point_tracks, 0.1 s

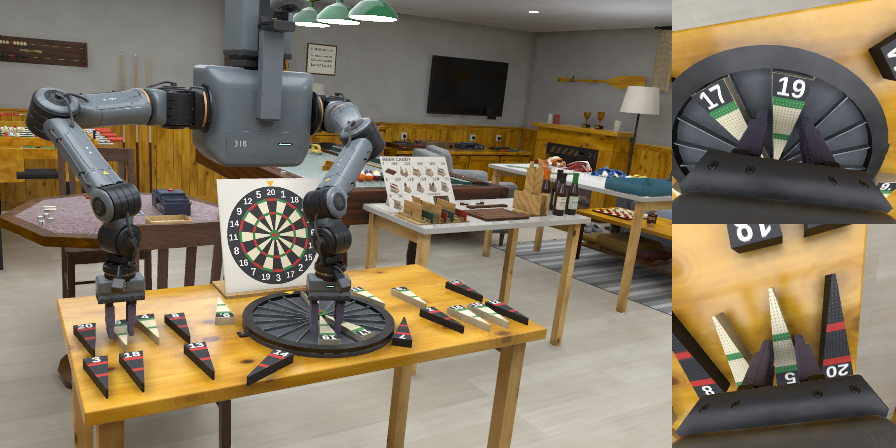R -471 232 1335, -7 97 23, -89 4 -46, 31. L -24 236 1398, -7 97 23, -98 -3 -19, 46. Base. Camera 586, 7 -97 -23
0: (119.2, 276.8, 1.308)
1: (131.8, 327.5, 1.347)
2: (107.4, 330.4, 1.324)
10: (328.1, 276.3, 1.370)
11: (310.4, 326.1, 1.392)
12: (338.5, 326.0, 1.404)
base: (0.000, 0.000, 0.000)

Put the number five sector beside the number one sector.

0: (119.2, 276.6, 1.308)
1: (131.1, 327.4, 1.346)
2: (108.3, 330.1, 1.324)
10: (328.3, 276.4, 1.371)
11: (310.6, 326.1, 1.393)
12: (338.7, 326.0, 1.405)
